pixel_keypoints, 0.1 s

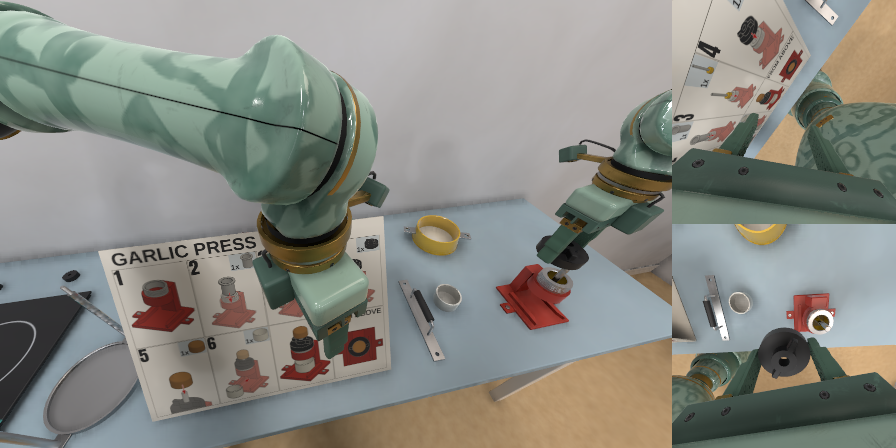R 386 42 394, -1 75 66, 94 -23 27, 64. L -23 107 271, 0 75 66, 52 56 -64, 70. Base. Head 4 41. Camera 510, 0 -75 -66

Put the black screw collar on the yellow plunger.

R779444550718546523730515558 L471529500 B500500500
